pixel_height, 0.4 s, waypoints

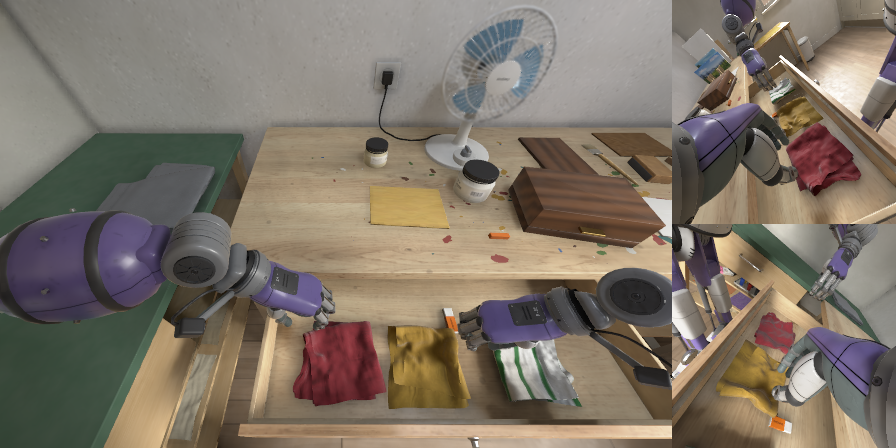R 268 487 137, 1 100 3, -99 0 11, 22, tips 15 29 124, 21 65 125, 4 65 126, -13 65 121. L -59 442 162, 0 100 0, -100 0 0, 36, tips 15 -21 124, 21 -72 125, 4 -73 125, -13 -73 122. Base. Head 0 49. Camera 651, 0 75 66, 100 0 0

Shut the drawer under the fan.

R484342158515520496495t500502500i500497500m500497500r500498500 L301320209t500500500i500500500m500500500r500500500 B500500500
